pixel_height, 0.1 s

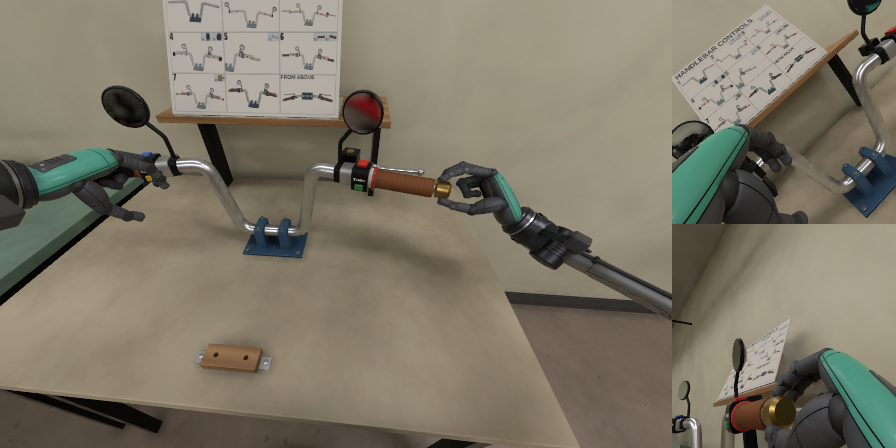R 211 268 402, -97 13 20, 3 -78 63, 27, tips 15 25 124, 24 66 125, 5 67 125, -10 42 56, -22 42 51. L -330 247 349, 18 88 44, -34 47 -81, 51, tips 15 -14 125, 24 -79 126, 6 -80 125, -10 -40 66, -21 -40 60. Base. Head 3 34. Camera 525, 0 66 75, 100 1 0

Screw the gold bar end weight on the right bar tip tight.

R444188258504501499486t500503500i500499500m500499500r500501500l501499501 L146197277500500500499t500500500i500500500m500499500r500500500l500500500 B500500500
